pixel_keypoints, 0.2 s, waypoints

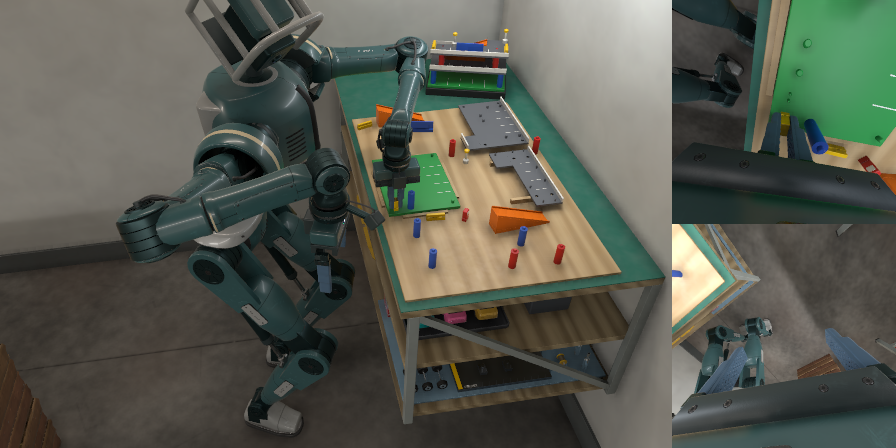R -5 71 1156, 4 75 66, -22 65 -73, 110. L 154 -56 1618, 5 76 65, 99 -12 7, 11. Base. Camera 1071, -4 -75 -66

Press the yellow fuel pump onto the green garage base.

R493482500 L559409499562464499554466500 B500500500
